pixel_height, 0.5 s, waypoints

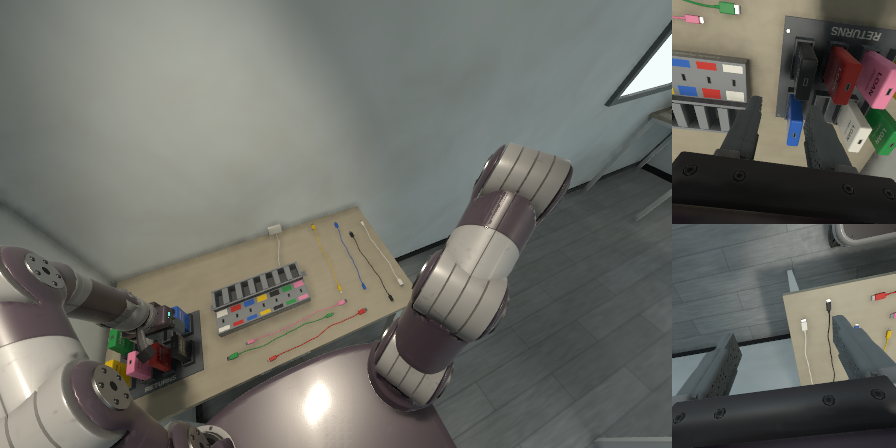R 341 647 391, 0 100 0, -92 0 -39, 94. L -466 724 234, -2 99 11, -94 1 -33, 44. Base. Camera 913, 0 75 66, 100 0 0

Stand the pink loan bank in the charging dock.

R449268266500500500500 L122358133513506506500 B500500500
